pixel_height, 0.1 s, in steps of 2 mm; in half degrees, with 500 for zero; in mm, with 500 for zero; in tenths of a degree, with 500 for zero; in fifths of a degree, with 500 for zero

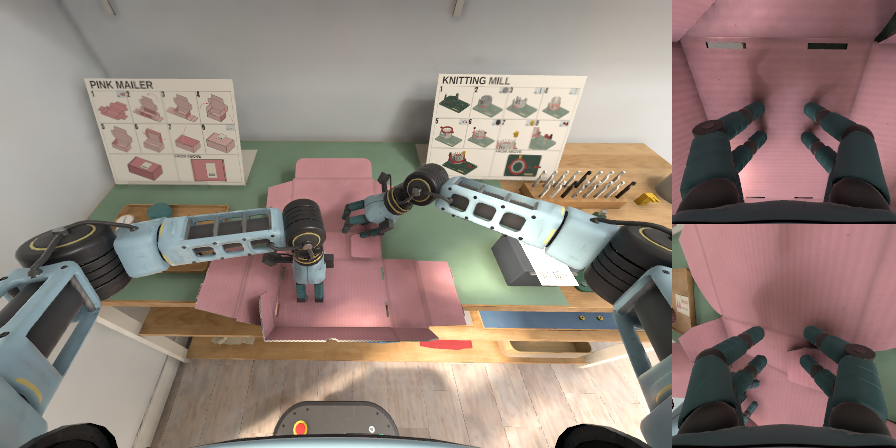R 50 512 410, -55 81 20, 84 53 13, 40, tips 19 -28 131, 19 28 131, -19 26 131, -19 -28 131. L -53 555 267, 0 100 0, 0 0 100, 40, tips 19 28 131, 19 -28 131, -19 -28 131, -19 28 131. Base. Head 0 51. Camera 1372, 0 78 63, 100 0 0

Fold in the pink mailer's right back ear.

R358225436500500499489t500505500i500494500m500494500r500505500 L312286403500500500505t500502501i500496501m500495501r500502501 B500500500
